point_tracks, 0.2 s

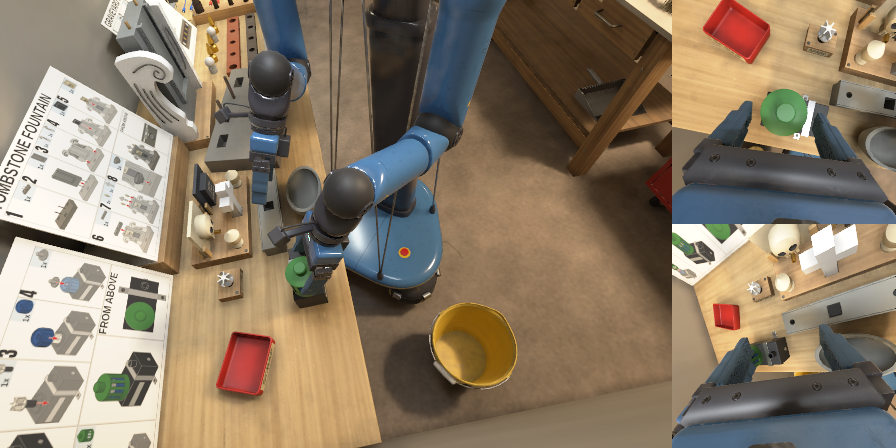R -154 -80 711, -18 82 54, -4 -56 83, 94. L -60 85 656, -35 58 73, -23 -81 53, 85. Base. Camera 1518, -13 -52 -84
0: (266.0, 130.0, 0.645)
1: (257.9, 198.5, 0.664)
2: (265.5, 173.3, 0.758)
10: (324.3, 231.9, 0.568)
11: (299.4, 243.7, 0.684)
12: (309.4, 291.2, 0.628)
base: (0.000, 0.000, 0.000)

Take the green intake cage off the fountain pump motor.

0: (266.0, 130.3, 0.645)
1: (246.0, 195.6, 0.665)
2: (276.3, 175.8, 0.756)
10: (320.0, 239.3, 0.586)
11: (296.3, 249.6, 0.702)
12: (305.6, 296.3, 0.646)
